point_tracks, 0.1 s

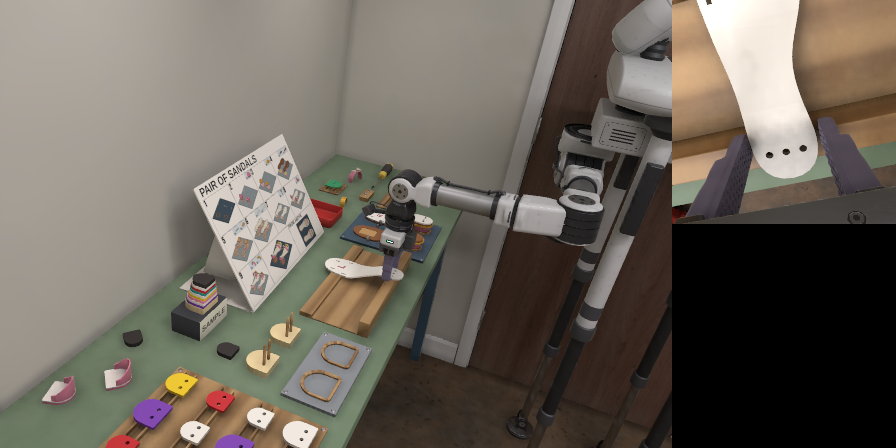R 133 111 1334, -11 87 47, 39 -40 83, 53. Base. Camera 761, 11 -88 -47
0: (397.1, 225.5, 1.277)
1: (384.6, 275.5, 1.304)
2: (393.6, 261.5, 1.364)
base: (0.000, 0.000, 0.000)

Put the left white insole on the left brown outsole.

0: (397.0, 225.8, 1.277)
1: (385.4, 274.5, 1.309)
2: (392.9, 262.8, 1.359)
